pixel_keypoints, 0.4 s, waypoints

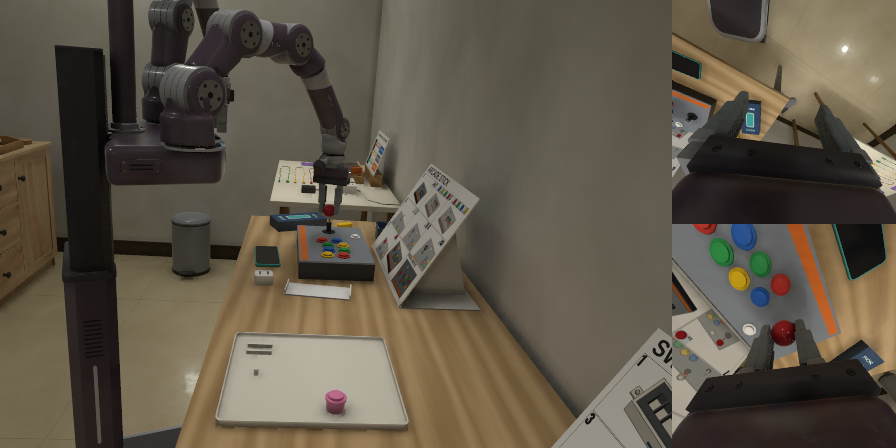R -18 -43 1506, -7 96 27, -97 -13 20, 32. L -368 -305 1681, -7 96 28, -41 -29 87, 94. Base. Camera 1380, 7 -96 -28

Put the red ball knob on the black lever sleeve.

R497411525501473528487471524 L382294500 B501500500
